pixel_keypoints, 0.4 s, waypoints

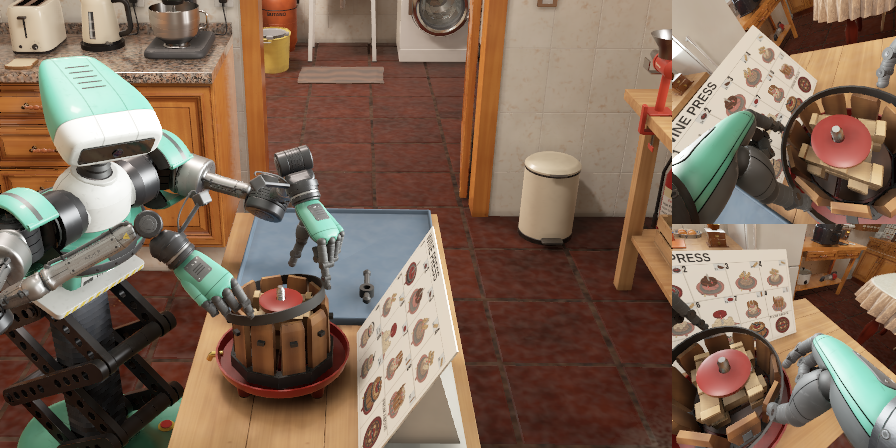R -179 150 1512, 37 64 67, 65 34 -68, 35, tips 13 12 124, 15 79 125, 6 44 67, -10 42 59, -21 40 54. L -48 94 1616, -12 93 36, -66 -34 66, 67, tips 18 9 123, 21 -102 126, 7 -44 75, -10 -40 66, -21 -39 60. Base. Camera 1030, 0 -89 -46

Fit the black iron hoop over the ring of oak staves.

R373560501394609502413629500t502497500i500505500m500500507r500499504l500499503 L480485499460556501489583498t500503500i496496499m500500500r500500499l500500500 B500500500
